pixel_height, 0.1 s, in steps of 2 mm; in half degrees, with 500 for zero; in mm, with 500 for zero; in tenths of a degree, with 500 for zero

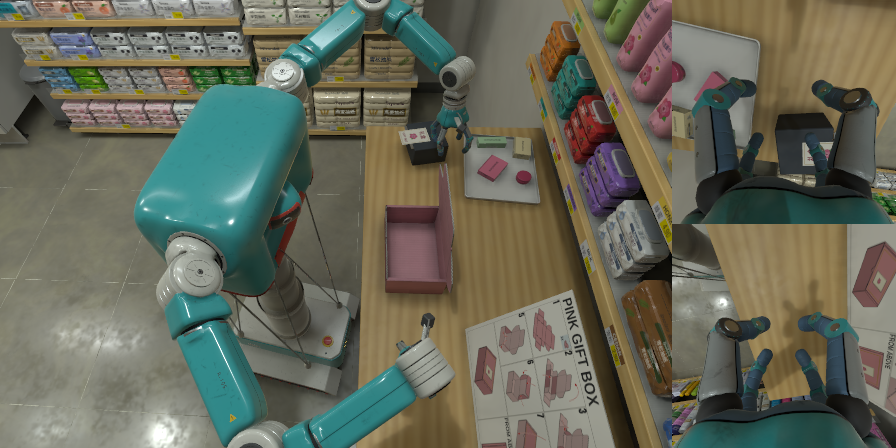R 118 859 199, 6 98 21, 49 16 -86, 44, tips 0 -29 123, 29 0 123, 0 29 123, -29 0 123. L 290 885 836, 7 98 -20, -68 -10 -73, 79, tips 0 46 123, 46 0 123, 0 -46 123, -47 0 123. Base. Camera 1891, -4 84 54, 100 5 0

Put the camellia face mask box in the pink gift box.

R414368516500500500501t500499500i501500500m500500500r499500500 L449143503500500500501t500500500i500500500m500500500r501500500 B528503470
